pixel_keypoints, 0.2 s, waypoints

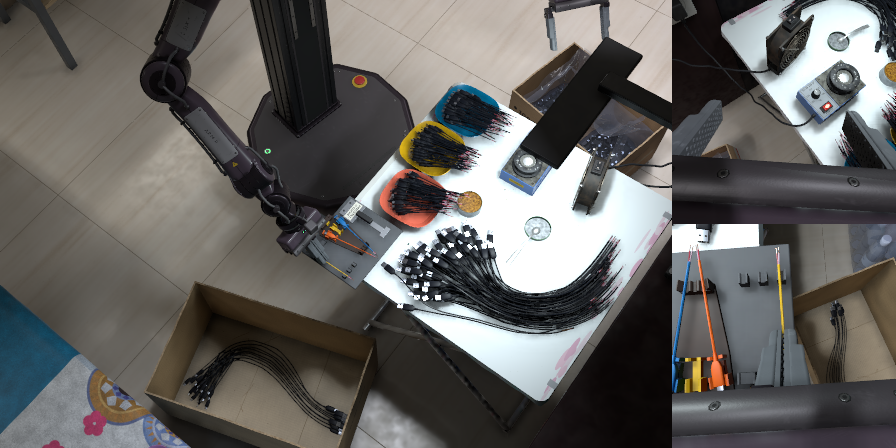R -34 80 1939, 49 66 57, -60 73 -32, 1. L 553 -419 1856, 19 92 34, -98 21 -3, 110. Base. Camera 1794, -7 -44 -89

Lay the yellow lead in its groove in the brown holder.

R459494494487541494483547495 L736147500 B500500500
